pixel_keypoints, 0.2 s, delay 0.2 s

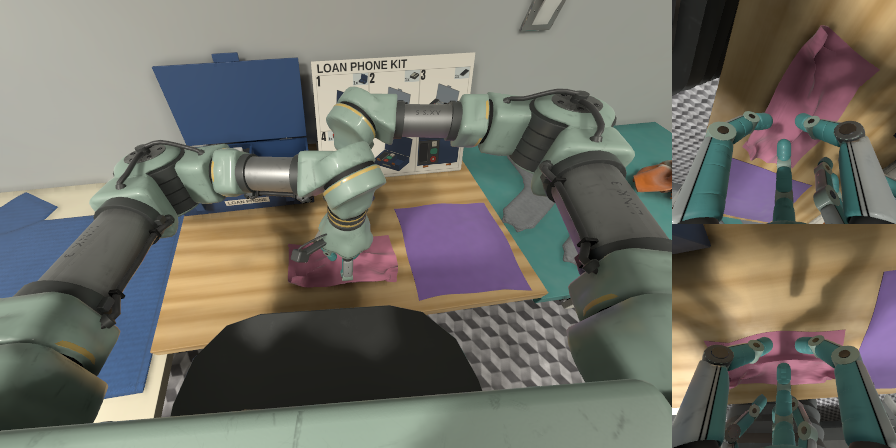R 29 -14 602, -1 64 76, 87 38 -31, 31, tips 0 -23 146, 20 12 147, -20 11 147. L 15 74 538, -1 57 82, -91 -35 23, 31, tips 0 23 146, 20 -12 146, -20 -12 147. Base. Head -4 53. Camera 546, 0 -60 -80

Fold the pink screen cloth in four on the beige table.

R507427508494484504518495506t500500501i500500500m500500500 L518502508504547502524558506t500500500i501500500m500500500 B500500500 E499500
